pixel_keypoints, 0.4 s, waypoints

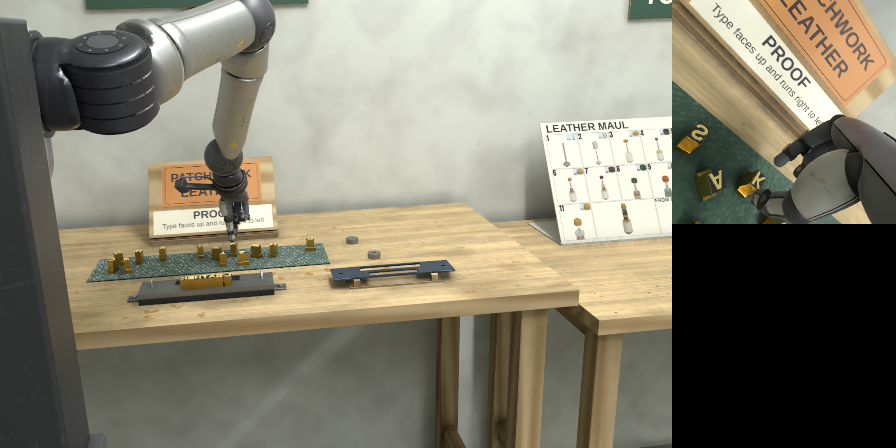R -208 19 1353, 4 96 28, 2 -28 96, 15, tips 13 19 105, 13 59 106, 5 36 62, -8 34 56. Base. Camera 435, -3 -96 -28

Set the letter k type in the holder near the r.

R393441505397531502400522506t500500500i500500500m500500500r500500500
